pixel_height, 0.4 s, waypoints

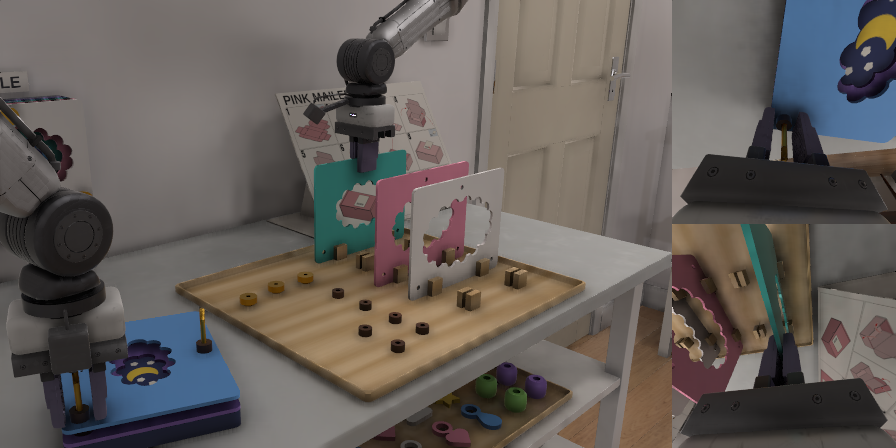R 49 239 1130, 0 100 1, -67 0 74, 4. L -243 346 550, 0 100 0, 93 0 38, 25. Base. Camera 400, 0 29 96, 100 0 0

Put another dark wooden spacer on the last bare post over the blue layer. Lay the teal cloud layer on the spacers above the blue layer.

R363153180500500500496 L076392064 B500500500
